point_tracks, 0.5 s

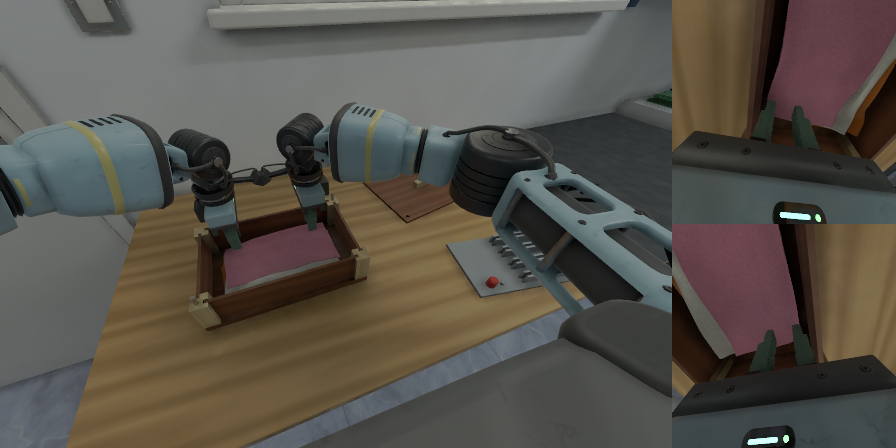R -62 -8 588, 0 71 71, -34 -66 67, 24. L -226 33 547, -1 71 70, 34 66 -67, 24. Base. Head -18 45. Camera 486, 0 -71 -71
0: (305.0, 178.1, 0.503)
1: (311.8, 226.0, 0.573)
2: (306.8, 214.0, 0.602)
10: (216.7, 195.8, 0.463)
11: (235.1, 245.1, 0.532)
12: (233.8, 231.2, 0.562)
base: (0.000, 0.000, 0.000)
head: (-0.315, 0.788)

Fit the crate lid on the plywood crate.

0: (303.6, 155.2, 0.448)
1: (311.5, 211.9, 0.517)
2: (305.6, 198.3, 0.549)
10: (201.9, 172.6, 0.409)
11: (224.4, 231.3, 0.478)
12: (223.7, 215.9, 0.509)
